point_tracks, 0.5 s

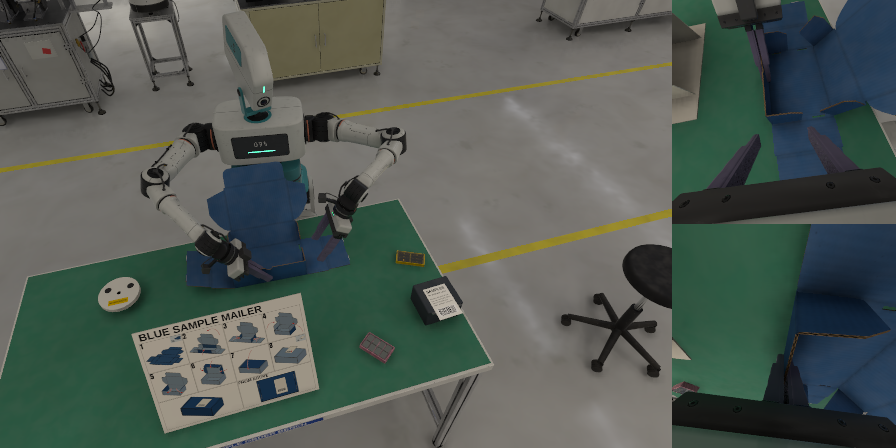R -231 177 1428, 57 46 68, -23 -71 67, 3. L -58 78 1430, -46 69 56, -22 -70 68, 86. Base. Camera 1182, -1 -69 -72
0: (241.0, 261.2, 1.347)
1: (267.0, 278.0, 1.421)
2: (266.3, 272.8, 1.436)
10: (334.1, 221.5, 1.363)
11: (314.8, 234.7, 1.466)
12: (321.0, 257.9, 1.394)
base: (0.000, 0.000, 0.000)

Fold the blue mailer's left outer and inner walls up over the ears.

0: (240.8, 262.0, 1.350)
1: (266.7, 278.6, 1.424)
2: (266.1, 273.8, 1.438)
10: (307.8, 202.4, 1.369)
11: (301.0, 217.1, 1.489)
12: (306.4, 240.2, 1.414)
